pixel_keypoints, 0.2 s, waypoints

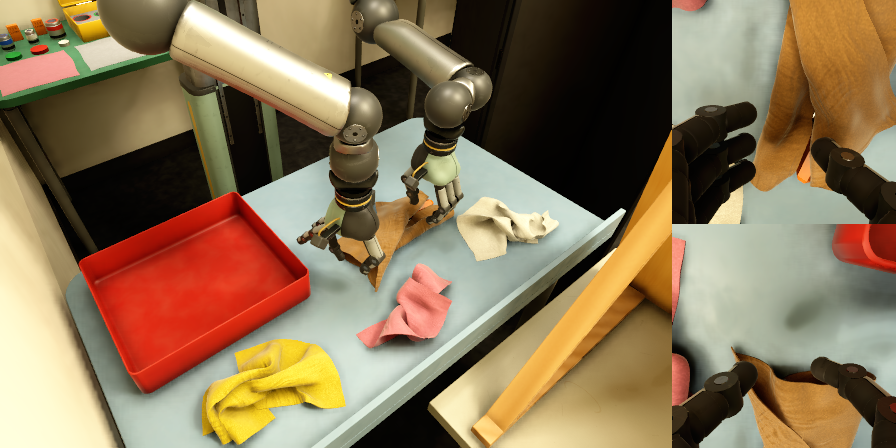R 30 66 850, 2 72 70, -80 -41 44, 36, tips 0 -28 145, 23 102 129, 0 26 147, -23 103 129. L 184 -39 941, -2 69 73, -73 -51 46, 38, tips 0 28 145, 23 -27 146, 0 -27 147, -23 -27 147. Base. Camera 714, -2 -71 -70

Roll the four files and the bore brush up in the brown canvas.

R517480499530561499504543497t500500501i500500500m500500500r500500500 L598395500575453503602476498t500505500i500495500m500496500r500495500 B500500500
